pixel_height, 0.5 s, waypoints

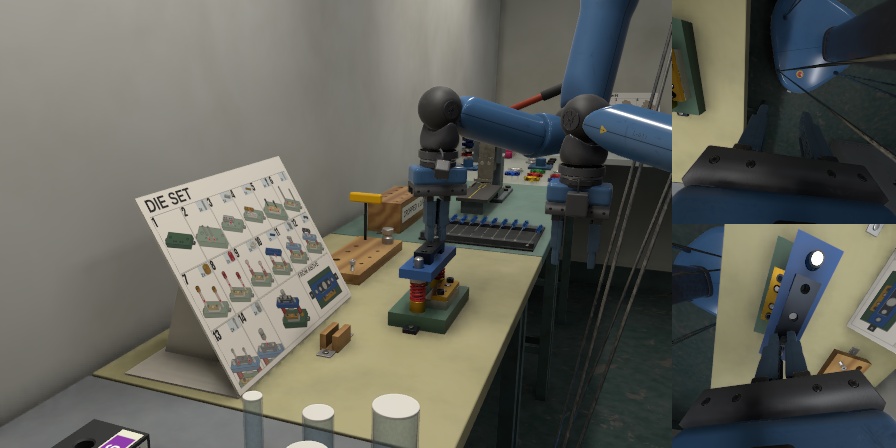R 179 312 1163, 0 100 0, -99 0 -12, 11. L 384 318 1032, 0 100 0, 92 0 -40, 44. Base. Camera 450, 0 25 97, 100 0 0

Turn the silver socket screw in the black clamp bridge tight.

R434232138500501500511 L572257132500500500500 B500500500
